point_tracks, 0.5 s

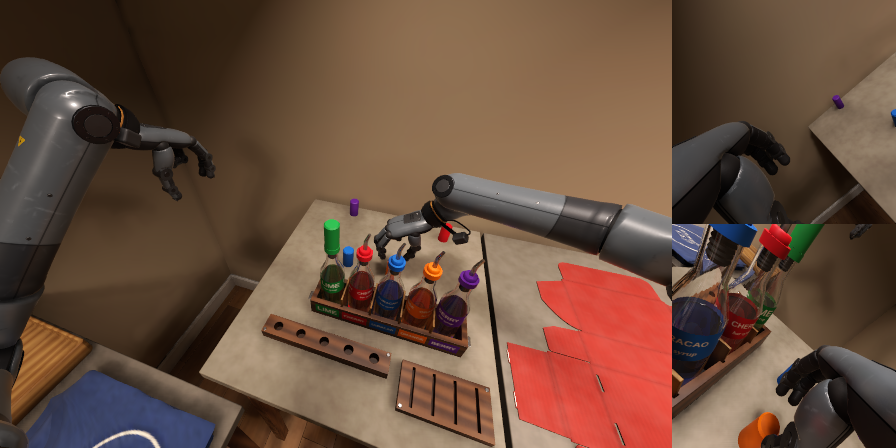R 155 79 681, -6 75 66, -98 -18 11, 43, tips 17 17 123, 26 77 125, 6 77 124, -13 40 67. L -290 -85 521, 2 71 70, -37 66 -65, 64, tips 16 -6 123, 27 -87 125, 6 -87 125, -13 -40 66. Base. Head 8 41. Camera 598, 0 -75 -66
0: (405.0, 218.6, 0.602)
1: (406.1, 255.6, 0.678)
2: (382.0, 251.0, 0.685)
3: (0.017, 0.017, 0.123)
4: (0.026, 0.077, 0.125)
5: (0.006, 0.077, 0.124)
6: (-0.013, 0.040, 0.067)
10: (161.1, 121.5, 0.437)
11: (174.2, 192.7, 0.494)
12: (205.1, 169.4, 0.549)
13: (0.016, -0.006, 0.123)
14: (0.027, -0.087, 0.125)
15: (0.006, -0.087, 0.125)
16: (-0.013, -0.040, 0.066)
base: (0.000, 0.000, 0.000)
head: (0.131, 0.719)

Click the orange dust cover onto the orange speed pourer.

0: (403.2, 225.6, 0.617)
1: (404.7, 261.0, 0.693)
2: (380.9, 256.5, 0.700)
4: (0.026, 0.077, 0.124)
10: (161.2, 121.8, 0.437)
11: (174.3, 192.9, 0.494)
12: (205.2, 169.6, 0.549)
13: (0.016, -0.007, 0.123)
16: (-0.013, -0.041, 0.066)
head: (0.133, 0.720)
